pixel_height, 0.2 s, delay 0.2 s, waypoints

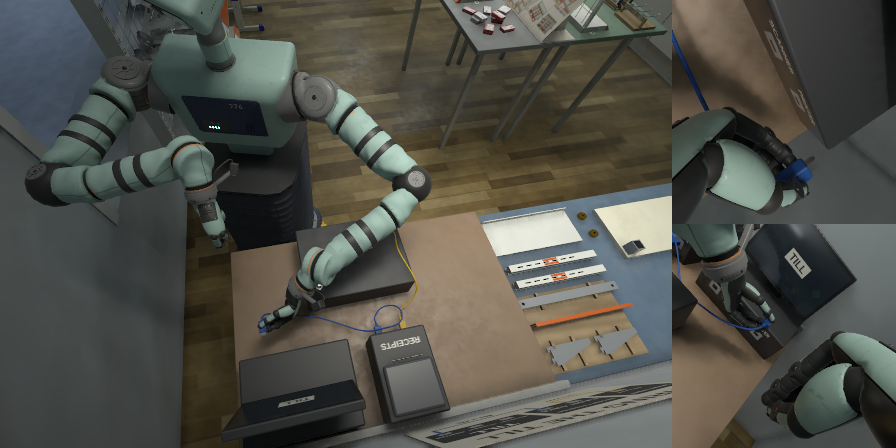R -248 683 345, 0 100 0, 26 0 -97, 0, tips 10 35 102, 18 40 105, 3 42 106. L -156 785 167, -84 2 -55, -6 -100 5, 7, tips 13 -30 104, 18 -50 104, 4 -49 105. Base. Camera 926, 2 87 49, 100 -2 0

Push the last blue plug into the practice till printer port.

R224238242500499500500t500501500i501500500m500498499 L264326107497501502493t502486495i499507498m500507496 B500500500
